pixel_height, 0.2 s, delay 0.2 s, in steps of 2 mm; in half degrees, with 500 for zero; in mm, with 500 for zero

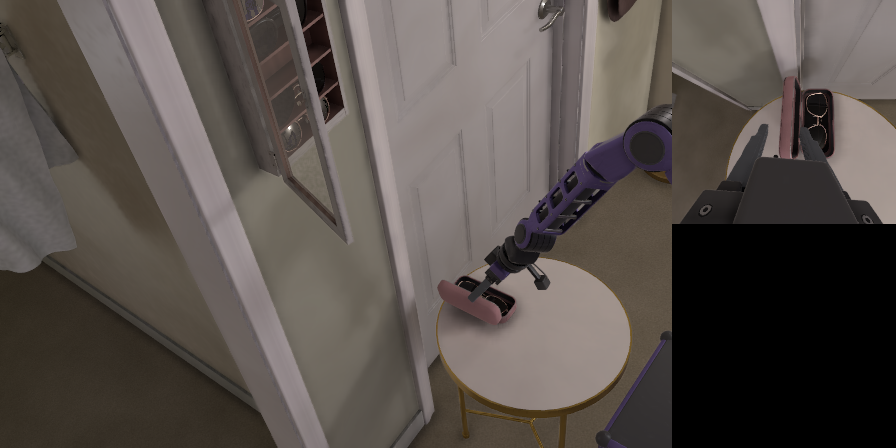R 86 1345 1080, -47 86 18, 64 19 74, 46. Camera 2083, -13 70 70, 98 18 0

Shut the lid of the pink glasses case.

R470299349501499500500
